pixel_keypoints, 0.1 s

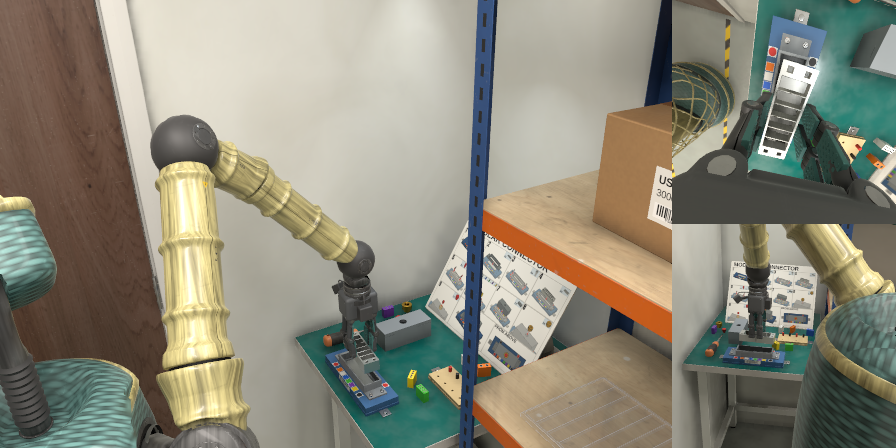R 59 288 1455, 6 90 43, 93 -21 31, 39. Camera 1009, -6 -90 -43

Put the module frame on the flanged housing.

R520622511513688511530679510
